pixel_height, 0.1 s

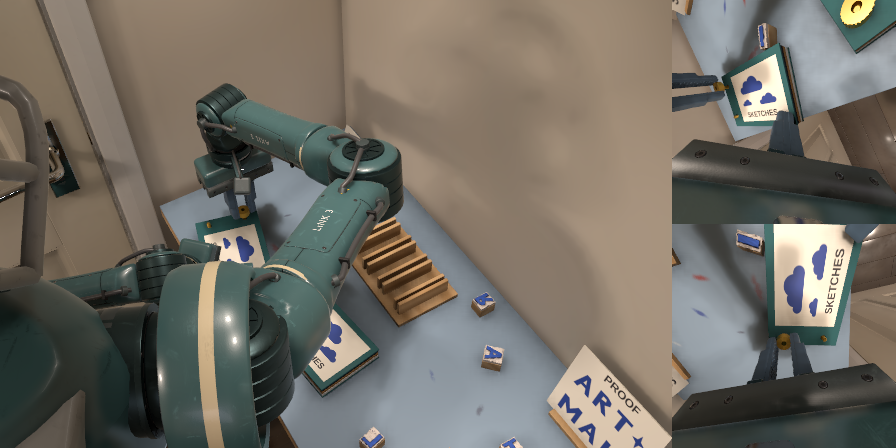R -191 924 836, 0 100 0, -87 0 -50, 18. L -225 940 696, 12 82 57, -23 58 -78, 0. Base. Camera 978, -3 76 65, 100 4 0

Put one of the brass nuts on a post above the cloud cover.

R242207050500500500491 L213282035499500500500 B500500500
